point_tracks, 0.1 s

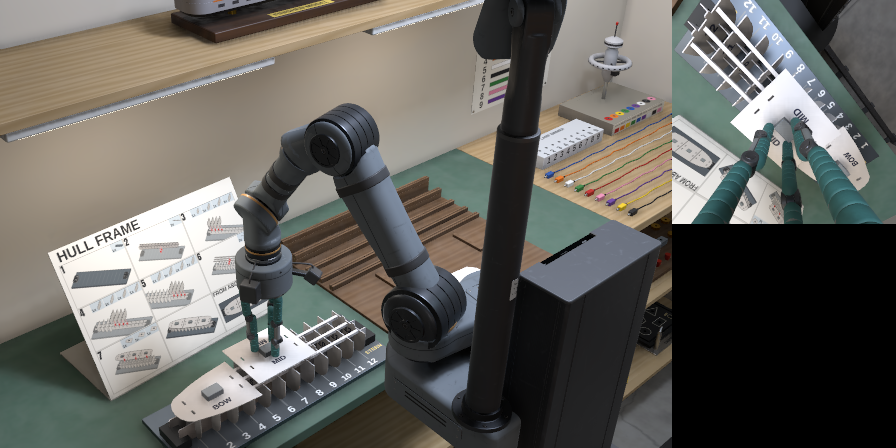R -128 223 1580, -1 85 53, 65 41 -64, 31. Base. Camera 1125, 1 -85 -53
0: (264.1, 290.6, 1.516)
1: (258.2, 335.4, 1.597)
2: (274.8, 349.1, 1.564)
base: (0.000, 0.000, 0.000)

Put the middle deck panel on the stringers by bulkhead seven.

0: (267.3, 296.1, 1.513)
1: (262.3, 341.5, 1.592)
2: (277.7, 353.9, 1.562)
